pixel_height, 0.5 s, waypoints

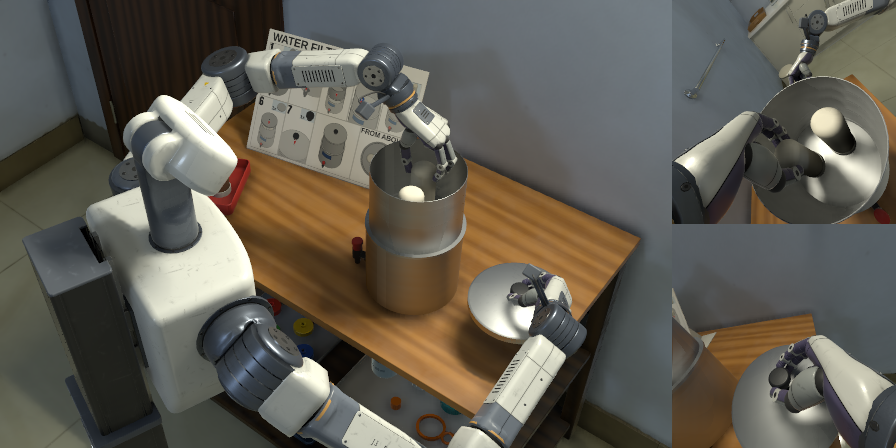R 326 1236 1100, -47 64 60, 79 0 61, 27, tips 16 25 125, 24 68 125, 6 66 125, -10 43 56, -22 41 51. L 149 1091 1294, 1 100 0, -88 1 48, 40, tips 23 -19 124, 23 -75 125, 4 -73 124, -10 -41 58, -21 -40 53. Camera 1370, -1 69 72, 100 2 0

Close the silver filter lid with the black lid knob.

R521291134500500500485t504523493i498488497m500492497r500499500l500500500 L424168278500500500485t489463487i498521495m501516494r499499498l500499499
